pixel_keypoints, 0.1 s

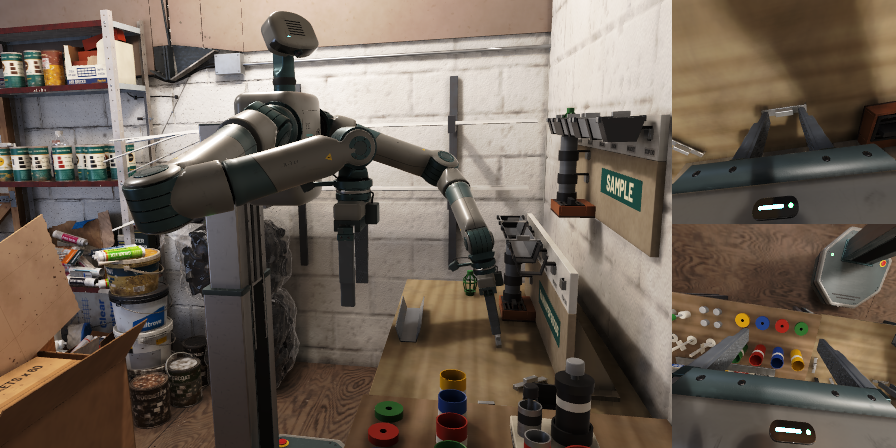R 36 118 994, 3 98 18, 22 -19 96, 128. L 465 298 1561, 22 97 13, 24 -19 95, 54. Base. Camera 640, -3 -98 -18

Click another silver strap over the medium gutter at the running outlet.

R517498500511612500525576500 L652601502659653502660666502 B500500500
